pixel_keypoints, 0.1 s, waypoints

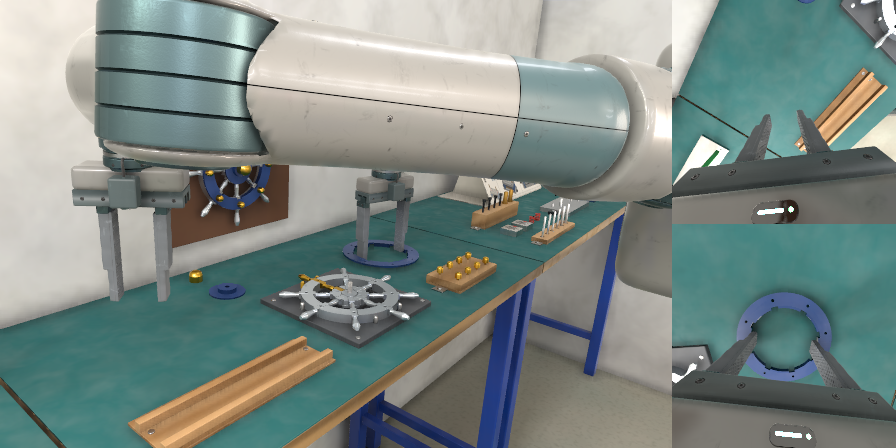R 100 57 1173, -4 96 29, 80 -14 59, 100. L -256 86 689, -5 95 29, 100 2 9, 48. Base. Camera 1186, 4 -96 -29

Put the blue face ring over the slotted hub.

R547450496518537489568520504 L300464499331597500278596500 B500500500
